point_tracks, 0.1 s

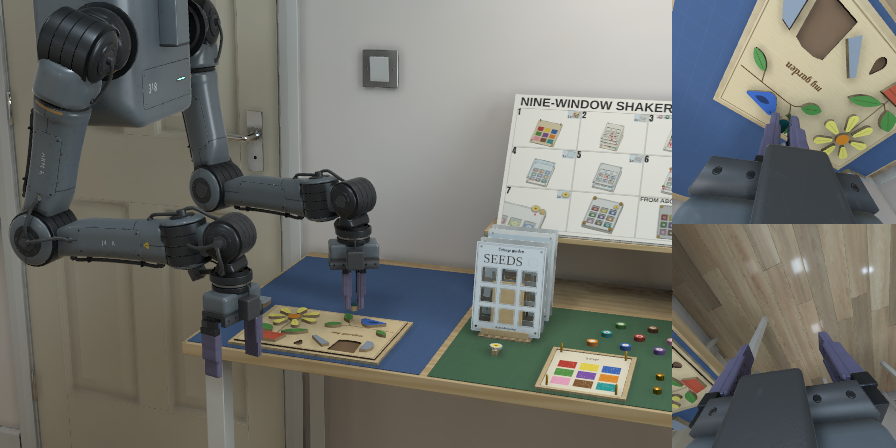R -169 222 1696, 0 96 26, -55 22 -81, 94. L 35 151 1998, 1 96 26, -100 3 -7, 14. Base. Camera 720, 0 -97 -26
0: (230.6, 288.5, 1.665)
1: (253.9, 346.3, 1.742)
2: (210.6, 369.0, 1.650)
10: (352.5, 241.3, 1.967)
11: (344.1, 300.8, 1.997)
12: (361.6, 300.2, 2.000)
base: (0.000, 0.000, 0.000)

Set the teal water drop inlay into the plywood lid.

0: (230.7, 288.3, 1.664)
1: (254.1, 346.1, 1.742)
2: (210.8, 368.9, 1.650)
10: (327.9, 249.0, 1.923)
11: (323.2, 309.3, 1.956)
12: (333.6, 309.7, 1.953)
